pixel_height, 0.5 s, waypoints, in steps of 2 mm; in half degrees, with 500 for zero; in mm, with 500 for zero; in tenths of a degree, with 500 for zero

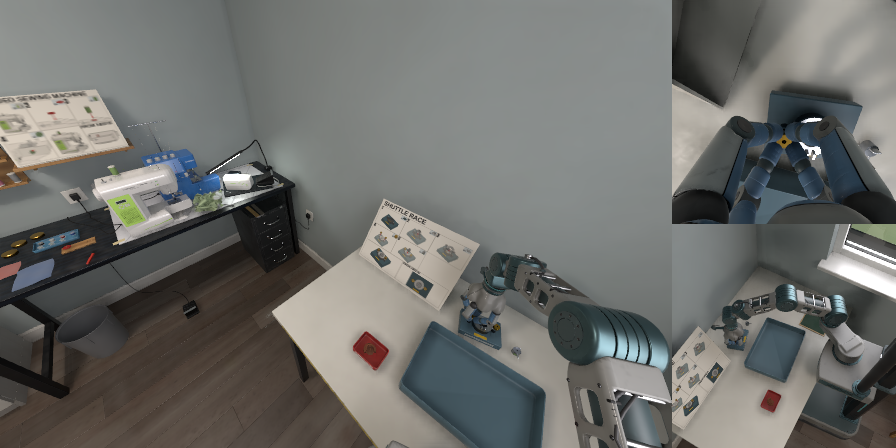R 486 747 422, 0 100 0, 42 0 -91, 12, tips 0 -15 157, 15 0 157, 0 16 157, -16 0 157. Base. Camera 1564, 0 62 78, 100 0 0

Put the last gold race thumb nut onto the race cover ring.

R472314408500525500512t500493500i507500500m500507500r493500500 B500500500
